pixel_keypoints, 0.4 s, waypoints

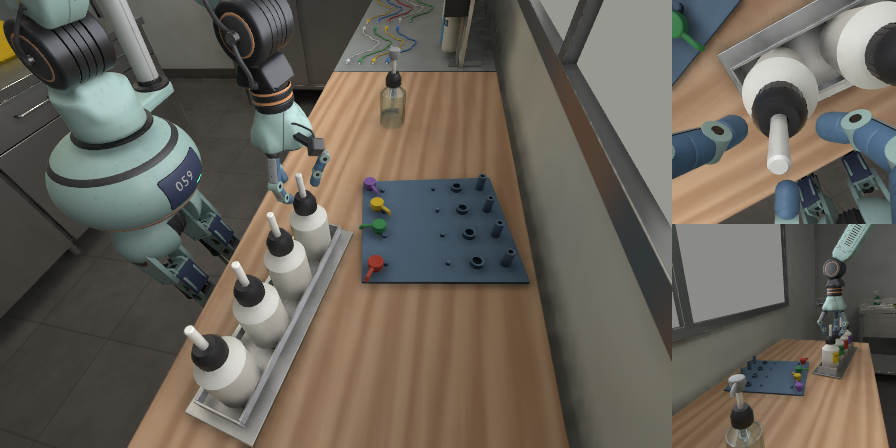R -74 -72 583, 10 68 73, -98 21 -6, 52, tips 0 -35 147, 31 14 146, -27 18 146. Base. Camera 556, -10 -67 -73

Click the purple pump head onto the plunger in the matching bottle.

R435312565461395563439411545t500513497i485495496m513490496 B500500500
